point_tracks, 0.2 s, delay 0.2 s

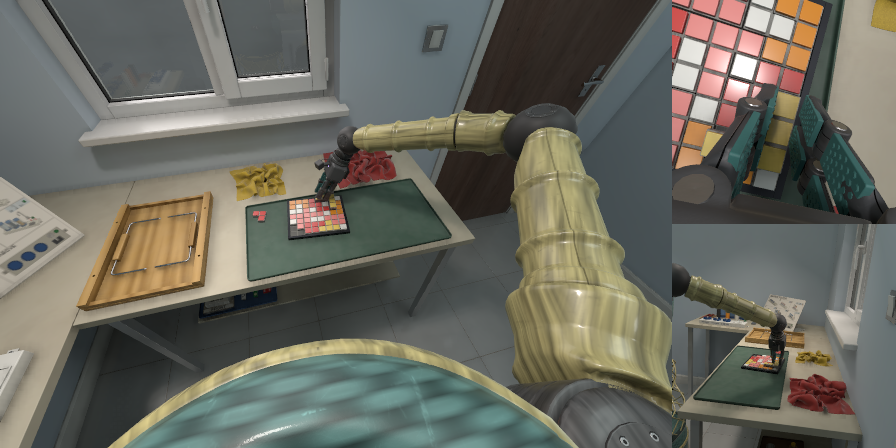R -50 -119 963, -42 65 63, -15 -74 66, 23. Camera 701, 0 -66 -75
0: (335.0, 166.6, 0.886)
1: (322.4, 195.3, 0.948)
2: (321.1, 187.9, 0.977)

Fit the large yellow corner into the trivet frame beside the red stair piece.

0: (334.5, 167.9, 0.893)
1: (321.9, 195.6, 0.958)
2: (320.9, 189.8, 0.980)
